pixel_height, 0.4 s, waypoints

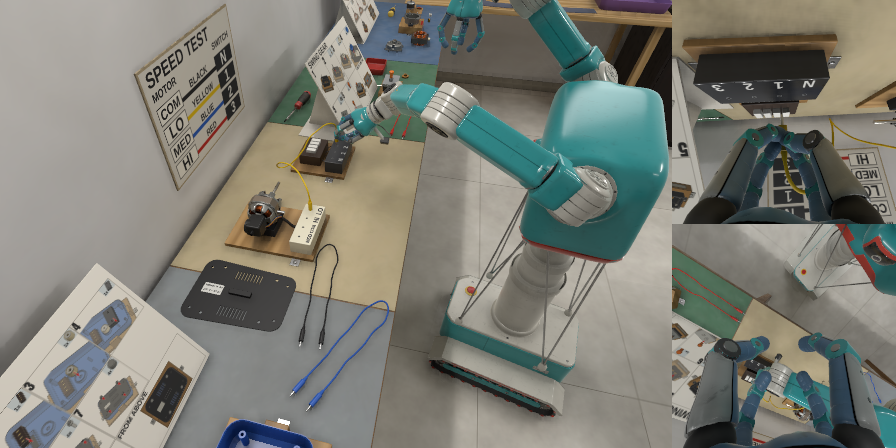R 310 438 1077, 0 100 0, -44 0 -90, 46, tips 0 -30 124, 30 0 123, 0 30 123, -30 0 123. L 6 710 1073, -73 67 14, 28 49 -83, 1, tips 0 1 120, 7 0 123, 0 -13 121, -12 0 121. Base. Camera 823, -1 71 70, 100 1 0

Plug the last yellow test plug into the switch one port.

R457044385500500500501t500500500i500500500m500500500r500500500 L340138106500500500499t500489492i478500484m500518489r517500489 B500500500
